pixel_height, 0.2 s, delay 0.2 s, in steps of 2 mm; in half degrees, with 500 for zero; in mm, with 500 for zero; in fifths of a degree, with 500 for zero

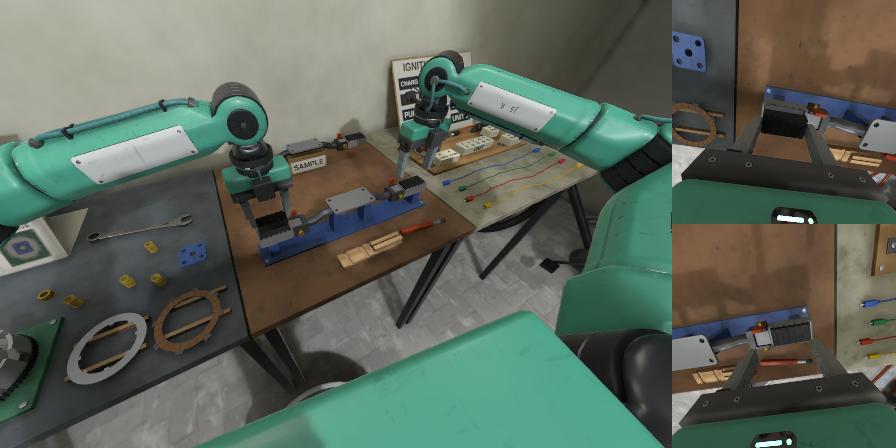R 204 322 513, 0 100 0, 89 0 46, 78. L -141 334 345, 0 100 0, 89 0 45, 63. Head -19 46. Camera 1272, 0 72 69, 100 0 0

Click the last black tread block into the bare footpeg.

R413167475 L270219463500500500490
